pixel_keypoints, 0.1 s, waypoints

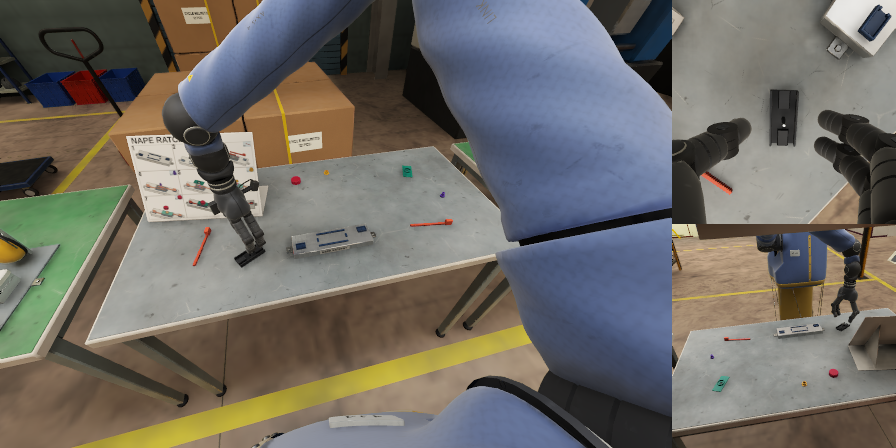R -261 37 714, 4 71 71, 69 49 -53, 67, tips 0 -45 177, 15 44 178, -15 44 178. Base. Camera 620, 0 -70 -72

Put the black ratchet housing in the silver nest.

R396478520404512514417533522t500500500i500500500m500500500 B500500500
